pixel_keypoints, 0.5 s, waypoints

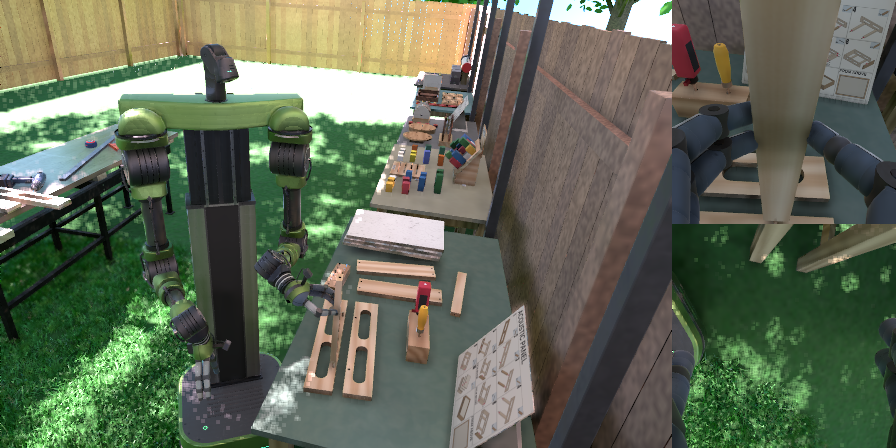R -384 482 1368, 13 97 18, 3 18 -98, 126, tips 0 -75 146, 12 74 147, -12 74 147. L -5 246 1327, 92 39 8, -13 48 -87, 31, tips 0 23 144, 12 -26 145, -12 -25 146. Base. Camera 1867, 6 -89 -46

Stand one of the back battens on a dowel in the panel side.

R367679500380715500368753500 L460604504496632509497621499t500462480i500529488m500539479
